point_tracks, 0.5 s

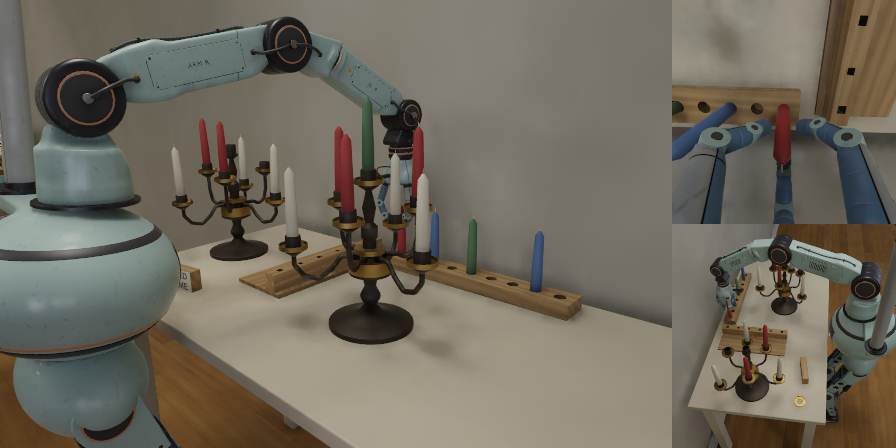R 161 -13 1273, 4 97 25, -26 -23 94, 34, tips 0 -25 146, 22 12 147, -22 12 147. Base. Camera 1172, -3 -96 -26
0: (400.1, 169.5, 1.243)
1: (404.5, 220.2, 1.248)
2: (396.1, 215.3, 1.298)
3: (0.000, -0.025, 0.146)
4: (0.022, 0.012, 0.147)
5: (-0.022, 0.012, 0.147)
base: (0.000, 0.000, 0.000)

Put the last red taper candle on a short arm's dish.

0: (399.8, 177.0, 1.248)
1: (404.3, 227.4, 1.254)
2: (396.2, 222.3, 1.303)
3: (0.000, -0.023, 0.146)
4: (0.020, 0.011, 0.147)
5: (-0.019, 0.011, 0.147)
